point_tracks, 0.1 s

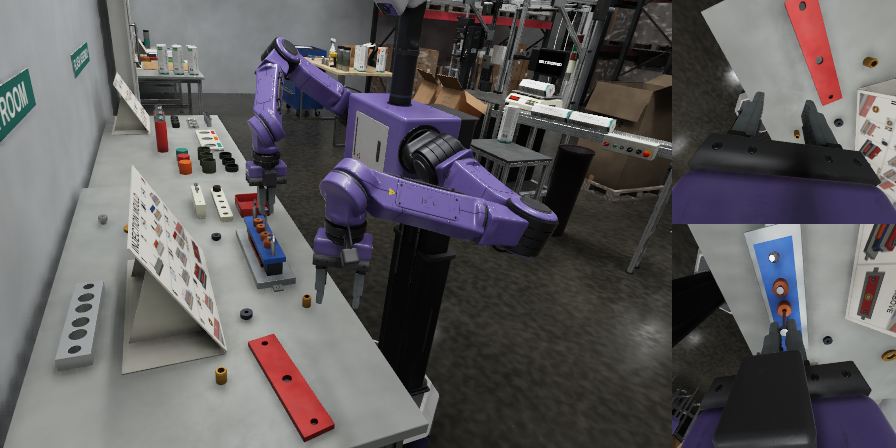R -183 -41 1132, -8 90 44, -92 10 -37, 12. L 4 130 777, -8 90 44, -99 -13 7, 54. Base. Camera 635, 8 -90 -44
0: (265.1, 163.3, 1.079)
1: (270.8, 206.8, 1.137)
2: (258.9, 207.8, 1.126)
10: (343.3, 236.4, 0.725)
11: (316.8, 292.7, 0.779)
12: (357.6, 298.4, 0.774)
base: (0.000, 0.000, 0.000)

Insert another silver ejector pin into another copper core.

0: (264.8, 164.4, 1.081)
1: (268.3, 208.0, 1.137)
2: (260.8, 208.6, 1.130)
10: (343.2, 236.3, 0.725)
11: (316.8, 292.7, 0.779)
12: (357.6, 298.3, 0.774)
base: (0.000, 0.000, -0.001)
